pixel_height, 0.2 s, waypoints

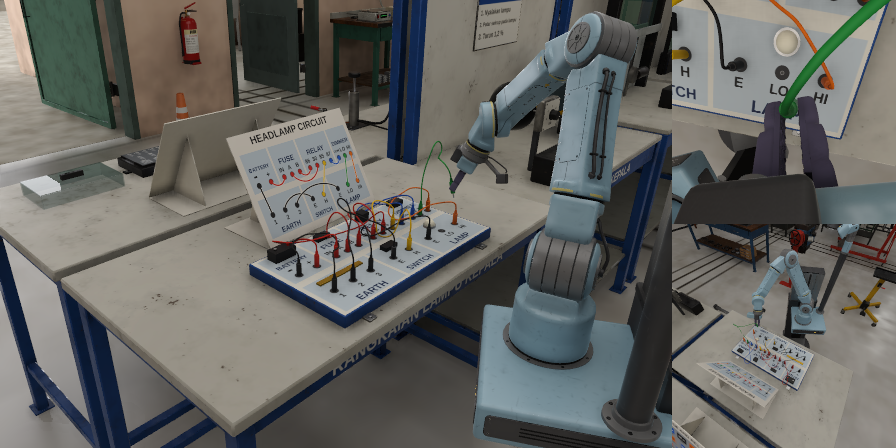R 300 540 1350, -38 92 14, 38 2 93, 10. Base. Camera 666, 0 43 90, 100 0 0

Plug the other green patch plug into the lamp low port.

R447199090507497518490 B500500500
